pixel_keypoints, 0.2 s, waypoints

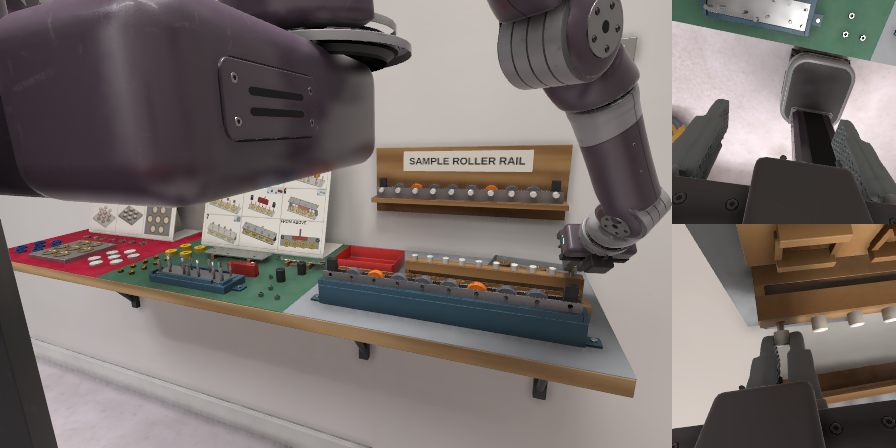R 444 71 702, 22 41 89, -97 -2 25, 12. L -303 -144 701, 4 97 24, 91 6 -40, 94. Base. Camera 326, -4 -97 -24

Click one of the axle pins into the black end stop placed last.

R762503494742542497730542493 L328281500360382500315384500 B501501501
